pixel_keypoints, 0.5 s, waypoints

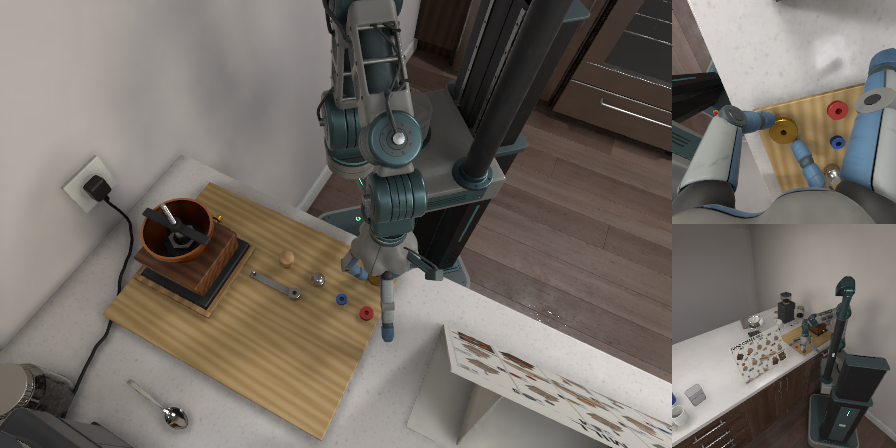R 80 92 819, -1 50 86, -100 6 -4, 39, tips 0 -29 158, 125 0 138, 0 29 158, -125 0 138. Base. Camera 1699, 1 -50 -87

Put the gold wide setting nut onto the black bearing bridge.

R548527500549570499533571501t500507499i499500501m500490498r501500501 B500500500
